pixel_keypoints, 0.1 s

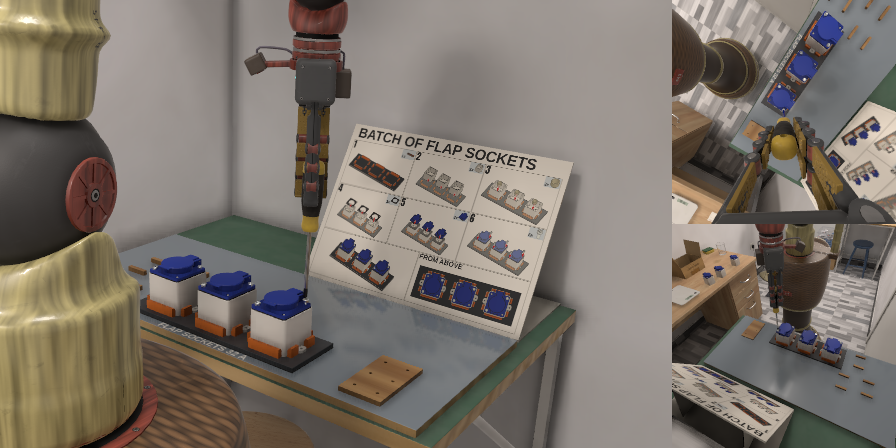R -35 -51 1110, -5 95 31, -3 -31 95, 31. Camera 559, 5 -95 -31

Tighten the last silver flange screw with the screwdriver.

R477314500480449506466438494
